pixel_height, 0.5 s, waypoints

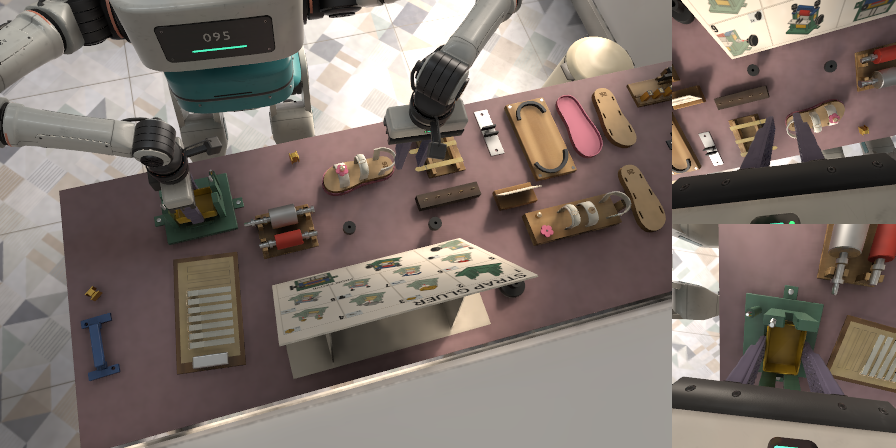R -261 950 378, 1 100 0, 25 -1 -97, 57. L 177 837 431, 0 100 0, -99 0 -16, 32. Base. Camera 999, 4 94 33, 100 -4 0

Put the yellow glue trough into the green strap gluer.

R195206034500500500511 L409159162 B500500500
